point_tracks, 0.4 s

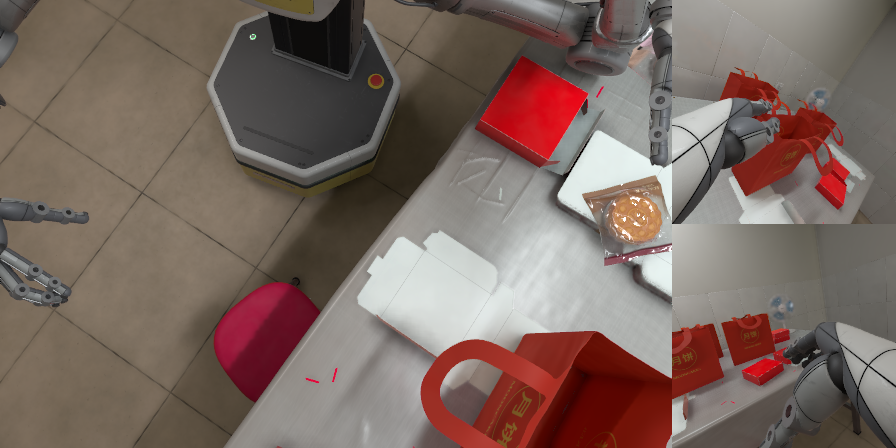R -364 39 776, 80 32 51, 0 85 -53, 104, tips 9 -10 133, 25 112 135, 7 113 135, -11 113 131. L 313 -96 650, -73 62 29, -55 -79 28, 39, tips 29 -101 105, 28 -150 111, 5 -161 115, -19 -153 109. Camera 976, 0 -21 -98
0: (-29.5, 222.7, 0.715)
1: (80.1, 213.3, 0.809)
2: (57.1, 292.3, 0.743)
3: (0.009, -0.010, 0.133)
4: (0.025, 0.112, 0.135)
5: (0.007, 0.113, 0.135)
6: (-0.011, 0.113, 0.131)
10: (704.0, 66.3, 0.616)
11: (590.5, 120.3, 0.658)
12: (625.6, 158.4, 0.642)
13: (0.029, -0.101, 0.105)
14: (0.028, -0.150, 0.111)
15: (0.005, -0.161, 0.115)
16: (-0.019, -0.153, 0.109)

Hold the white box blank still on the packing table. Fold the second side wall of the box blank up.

0: (-29.3, 222.7, 0.715)
1: (80.2, 213.3, 0.809)
2: (57.2, 292.3, 0.743)
10: (704.0, 66.2, 0.616)
11: (602.0, 132.6, 0.653)
12: (613.9, 145.6, 0.648)
13: (0.023, -0.050, 0.088)
14: (0.018, -0.059, 0.136)
15: (0.006, -0.047, 0.082)
16: (-0.011, -0.043, 0.075)
